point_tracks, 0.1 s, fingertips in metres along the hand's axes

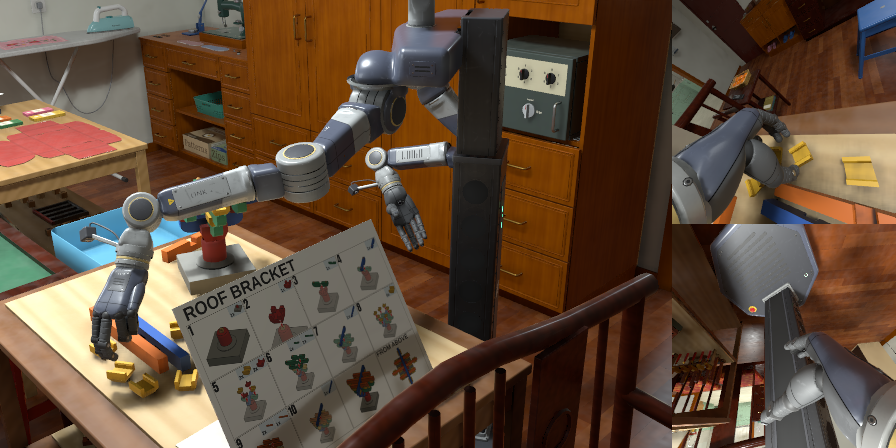R 184 18 2059, 13 51 -85, 40 76 51, 96, tips 15 -12 123, 21 106 124, 4 106 125, -13 107 122, -28 104 102. L -387 213 1359, 2 92 39, 26 -38 89, 46, tips 15 -16 124, 24 -77 126, 6 -77 125, -10 -40 66, -22 -39 60. Base. Camera 1606, -3 -92 -40
0: (394.5, 207.9, 2.162)
1: (395.6, 213.4, 2.030)
2: (410.9, 245.9, 2.089)
3 thumb: (0.015, -0.012, 0.123)
4 index: (0.021, 0.106, 0.124)
5 middle: (0.004, 0.106, 0.125)
6 ring: (-0.013, 0.107, 0.122)
7 little: (-0.028, 0.104, 0.102)
10: (107.6, 282.9, 1.312)
11: (126.3, 333.9, 1.388)
12: (107.2, 353.0, 1.330)
13 thumb: (0.015, -0.016, 0.124)
14 index: (0.024, -0.077, 0.126)
15 middle: (0.006, -0.077, 0.125)
16 ring: (-0.010, -0.040, 0.066)
17 little: (-0.022, -0.039, 0.060)
base: (0.000, 0.000, 0.000)

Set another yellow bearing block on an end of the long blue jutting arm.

0: (394.6, 208.0, 2.162)
1: (395.7, 213.4, 2.030)
2: (411.0, 245.9, 2.089)
10: (106.4, 286.2, 1.313)
11: (124.9, 337.3, 1.388)
12: (105.9, 356.5, 1.329)
13 thumb: (0.015, -0.016, 0.125)
14 index: (0.024, -0.078, 0.126)
17 little: (-0.021, -0.039, 0.059)
